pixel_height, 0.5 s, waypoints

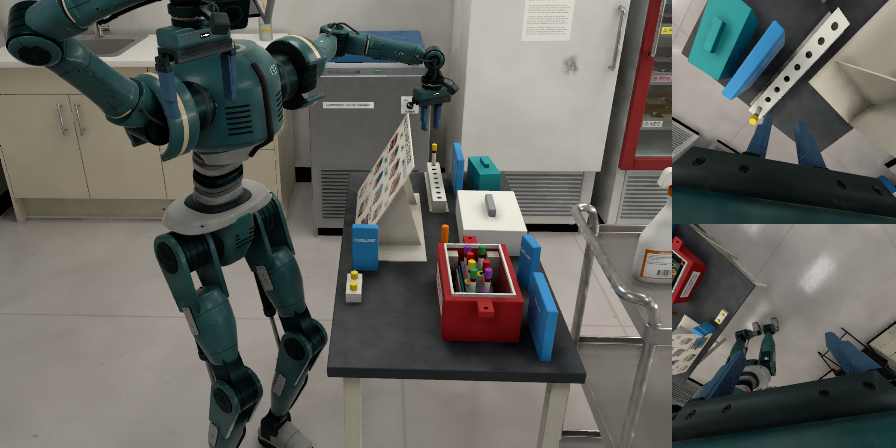R -222 309 1036, 0 100 0, -62 0 -78, 110. L 277 678 1960, 0 100 0, -90 0 -44, 32. Base. Camera 880, -1 46 89, 100 2 0

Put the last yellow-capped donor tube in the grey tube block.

R202100571 L433139128500500500500 B500500500
